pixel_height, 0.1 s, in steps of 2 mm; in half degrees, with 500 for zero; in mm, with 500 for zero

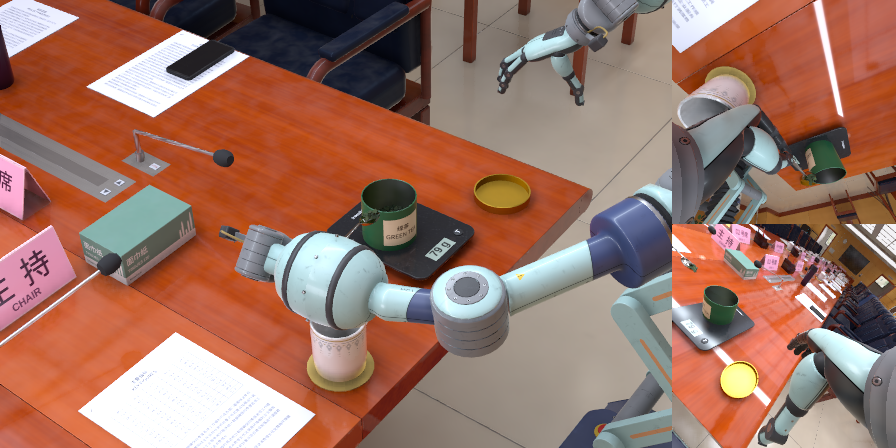R 309 1076 1661, 1 100 0, -92 1 40, 96, tips 15 -21 117, 21 115 119, 4 116 120, -13 115 117. L -59 1142 1337, 52 14 84, -6 -98 20, 0, tips 17 -41 123, 17 -53 125, 7 -45 63, -10 -44 56. Camera 2041, -3 63 78, 100 5 0

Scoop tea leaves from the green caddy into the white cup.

R540094483t500499500i500500500r500499501 L326271449500495500501t503483493i502518492r500500500
